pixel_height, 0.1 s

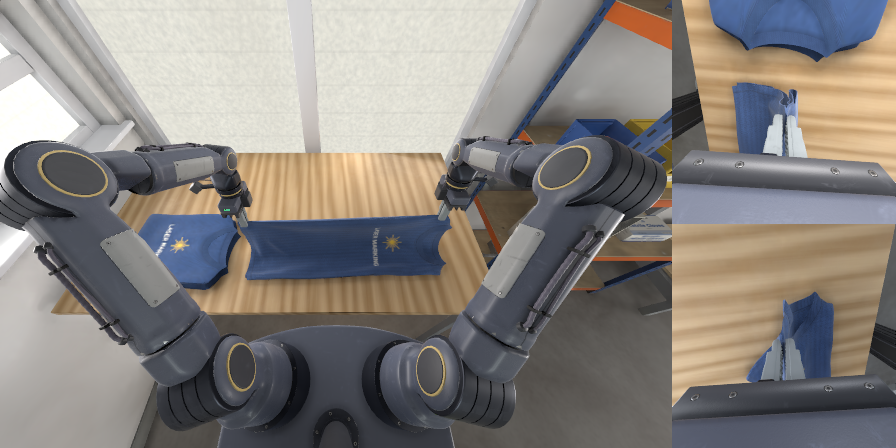R 339 597 459, 0 99 -13, 0 -13 -99, 4. L -289 599 434, 0 99 -12, 0 12 99, 4. Base. Head 0 54. Camera 754, 0 81 58, 100 0 0

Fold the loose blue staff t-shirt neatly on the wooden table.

R436214132498500500496 L247220132498500500496 B500500500 E500500
